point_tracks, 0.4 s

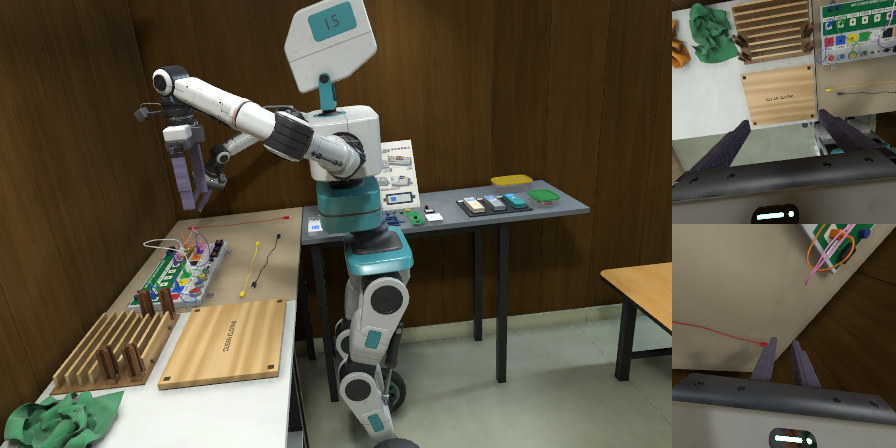R -571 -68 1994, -48 78 40, -78 -17 -60, 27. L -328 -67 1144, 10 93 34, -5 -34 94, 128. Base. Camera 1481, -10 -93 -34
0: (205.9, 182.3, 1.946)
1: (200.4, 207.4, 2.008)
2: (189.5, 205.2, 1.980)
10: (183.9, 143.5, 1.103)
11: (201.3, 185.8, 1.214)
12: (187.1, 203.8, 1.075)
base: (0.000, 0.000, 0.000)

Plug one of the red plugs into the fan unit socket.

0: (207.1, 190.4, 2.031)
1: (196.8, 210.1, 2.100)
2: (190.0, 212.2, 2.057)
10: (183.9, 143.6, 1.104)
11: (201.3, 185.9, 1.214)
12: (187.1, 203.9, 1.075)
